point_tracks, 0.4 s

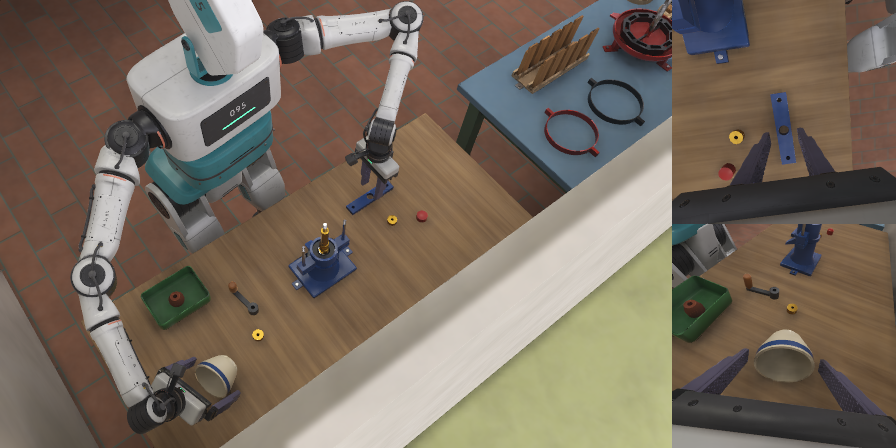R -298 375 1493, 33 -4 94, 81 52 -26, 128. L 103 -104 1776, -5 49 87, -61 -70 36, 49. Base. Camera 1546, 4 -49 -87
0: (184.1, 393.3, 1.380)
1: (188.7, 360.6, 1.512)
2: (235.4, 396.5, 1.474)
10: (375.0, 162.8, 1.671)
11: (363.2, 178.6, 1.788)
12: (378.3, 195.1, 1.763)
base: (0.000, 0.000, 0.000)

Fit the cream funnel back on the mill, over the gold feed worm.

0: (184.2, 393.2, 1.380)
1: (195.6, 365.7, 1.507)
2: (228.4, 391.0, 1.480)
